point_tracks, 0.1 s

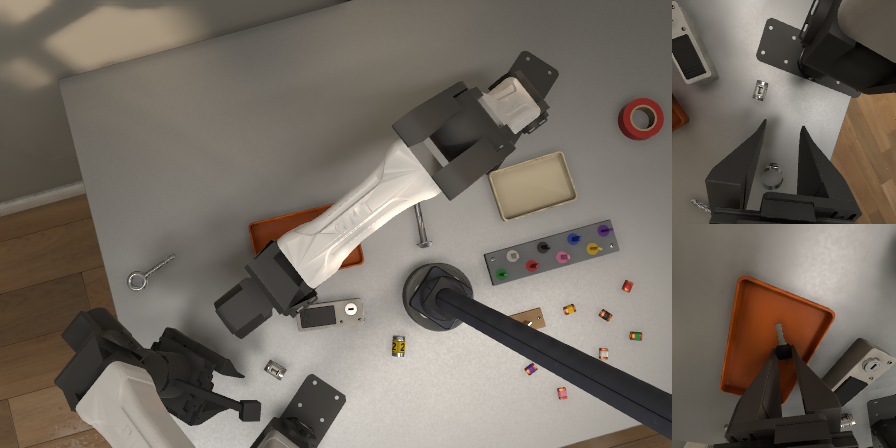R -27 42 969, 1 6 100, 71 70 -5, 20. L -148 233 903, 30 23 92, -43 90 -9, 44. Camera 989, 0 -7 -100
0: (313.8, 249.3, 0.849)
1: (307.7, 241.4, 0.970)
2: (326.7, 260.2, 0.968)
10: (185.0, 390.0, 0.792)
11: (219.1, 410.8, 0.900)
12: (239.5, 368.6, 0.905)

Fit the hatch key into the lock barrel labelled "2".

0: (312.5, 249.8, 0.837)
1: (307.4, 241.9, 0.958)
2: (325.6, 259.9, 0.956)
10: (185.0, 390.0, 0.792)
11: (219.2, 410.9, 0.900)
12: (239.6, 368.6, 0.906)
